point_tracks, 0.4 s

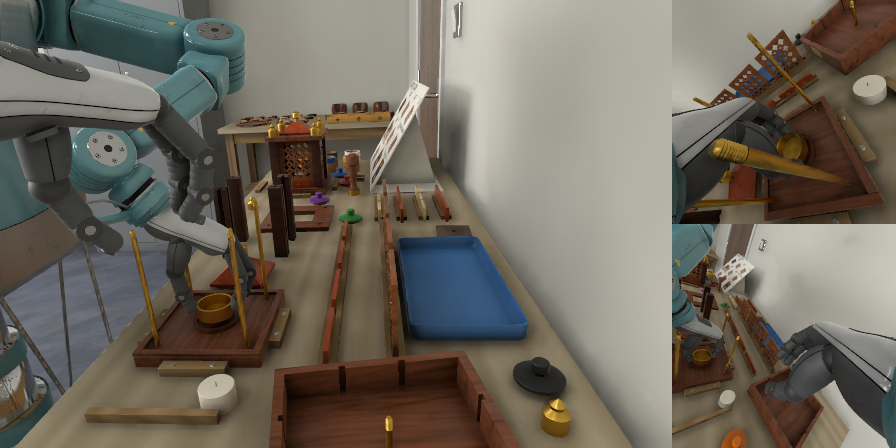R -136 -5 317, 10 75 65, 77 -47 43, 40, tips 15 20 124, 24 74 125, 6 74 125. L -161 101 584, 5 94 35, -98 11 -17, 42, tips 15 -18 124, 24 -75 126, 6 -75 125. Base. Camera 1153, -5 -94 -34
0: (60.4, 47.4, 0.238)
1: (103.8, 236.7, 0.304)
2: (183.1, 197.9, 0.329)
3: (0.015, 0.020, 0.124)
4: (0.024, 0.074, 0.125)
5: (0.006, 0.074, 0.125)
10: (198.8, 213.7, 0.542)
11: (188.8, 302.6, 0.579)
12: (236.5, 296.0, 0.589)
13: (0.015, -0.018, 0.124)
14: (0.024, -0.075, 0.126)
15: (0.006, -0.075, 0.125)
base: (0.000, 0.000, 0.000)

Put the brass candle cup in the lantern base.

0: (60.4, 47.3, 0.238)
1: (103.2, 236.9, 0.304)
2: (183.6, 197.5, 0.330)
4: (0.024, 0.074, 0.126)
5: (0.006, 0.075, 0.125)
10: (199.9, 216.2, 0.544)
11: (194.8, 304.0, 0.581)
12: (231.3, 299.3, 0.589)
13: (0.015, -0.030, 0.123)
14: (0.023, -0.069, 0.124)
15: (0.006, -0.069, 0.124)
